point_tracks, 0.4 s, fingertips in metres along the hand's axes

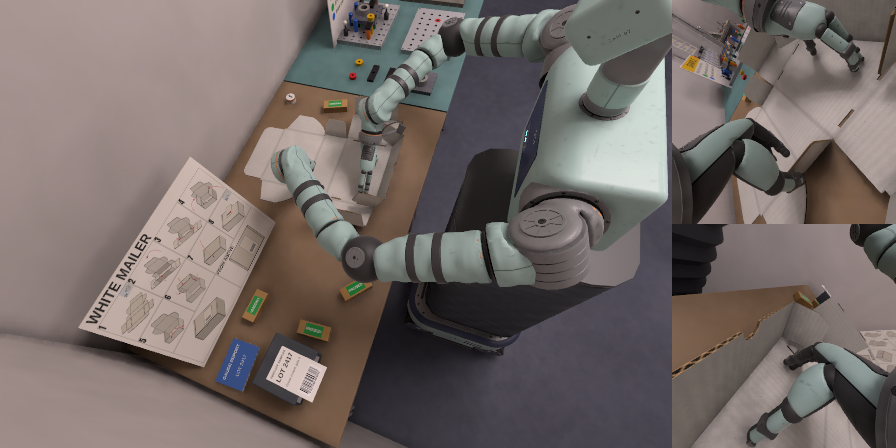R 99 -138 1043, 8 43 90, -31 87 -39, 81, tips 13 -11 103, 17 87 105, 4 90 105. L -86 -116 1001, -14 52 84, -30 79 -54, 15, tips 13 -20 105, 13 -58 105, 5 -36 62. Base. Camera 896, -12 -44 -89
0: (368.3, 151.9, 0.936)
1: (372.7, 163.2, 1.063)
2: (363.4, 190.7, 1.024)
3 thumb: (0.013, -0.011, 0.103)
4 index: (0.017, 0.087, 0.105)
5 middle: (0.004, 0.090, 0.105)
10: (307.8, 153.5, 0.900)
11: (302.6, 186.8, 0.992)
12: (306.8, 177.9, 1.011)
13 thumb: (0.013, -0.020, 0.105)
14 index: (0.013, -0.058, 0.105)
15 middle: (0.005, -0.036, 0.062)
base: (0.000, 0.000, 0.000)

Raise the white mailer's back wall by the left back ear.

0: (368.5, 153.8, 0.944)
1: (372.9, 164.5, 1.071)
2: (363.7, 192.0, 1.032)
3 thumb: (0.013, -0.010, 0.103)
4 index: (0.017, 0.089, 0.105)
10: (307.8, 156.8, 0.911)
11: (302.7, 189.4, 1.003)
12: (306.8, 180.6, 1.022)
14 index: (0.012, -0.058, 0.105)
15 middle: (0.005, -0.037, 0.063)
